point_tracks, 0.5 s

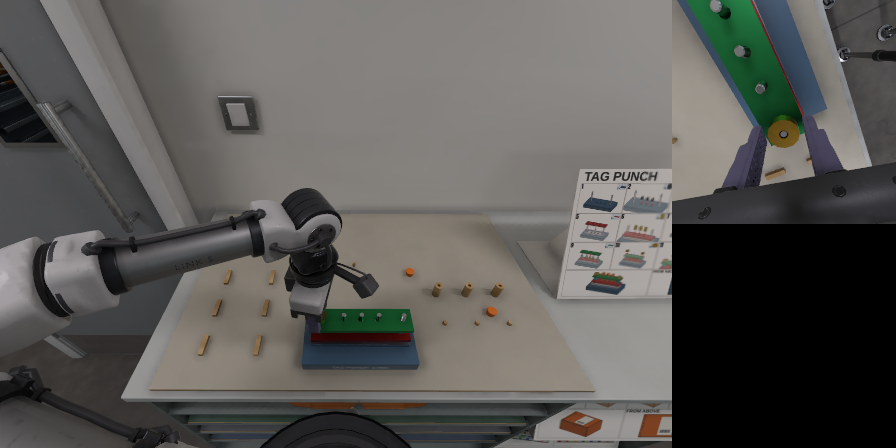R -33 163 502, 0 75 66, -20 65 -73, 38. Base. Head 0 42. Camera 1455, 0 -74 -67
0: (313.3, 270.7, 0.422)
1: (320.7, 299.2, 0.523)
2: (312.6, 327.8, 0.481)
base: (0.000, 0.000, 0.000)
head: (-0.001, 0.734)

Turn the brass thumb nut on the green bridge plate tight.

0: (312.6, 270.5, 0.422)
1: (318.4, 308.1, 0.509)
2: (314.8, 317.8, 0.494)
head: (-0.002, 0.736)
